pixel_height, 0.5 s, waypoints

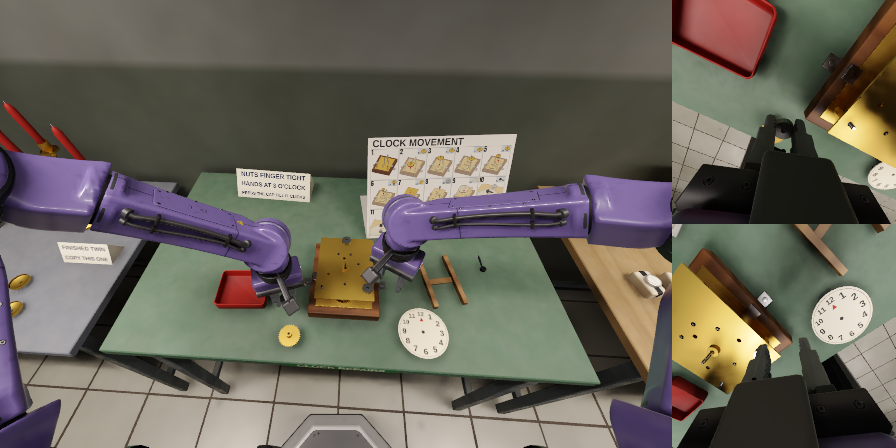R 123 563 304, 1 100 -1, 84 -1 -55, 38. L -117 593 277, 1 100 0, 96 -1 28, 23. Base. Head 0 50. Camera 696, 0 77 64, 100 0 0

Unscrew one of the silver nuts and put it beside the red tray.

R367286096500519501500 L259322031500539500477 B500500500
